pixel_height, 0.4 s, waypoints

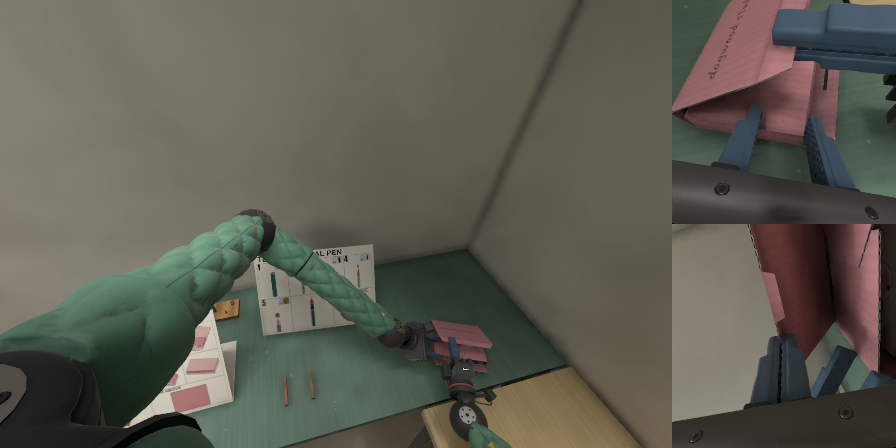R 366 813 393, 15 2 99, -1 100 -2, 0. L 329 870 401, 80 59 5, -11 23 -97, 38. Base. Camera 910, 0 64 77, 100 0 0

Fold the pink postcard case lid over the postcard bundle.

R451341097503499500499 L434343039500500500499 B500500500
